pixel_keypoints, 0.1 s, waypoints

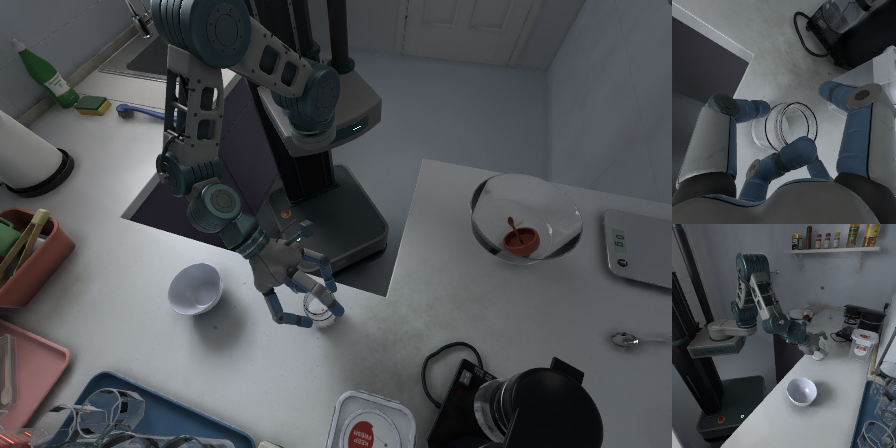R -35 153 602, 65 69 32, -58 72 -38, 59, tips 0 -37 157, 70 0 157, 0 40 158, 23 0 98. Camera 1450, -8 -52 -85

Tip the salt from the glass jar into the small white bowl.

R435549469490590467470631476t500512496i500500500m500485496r500500500
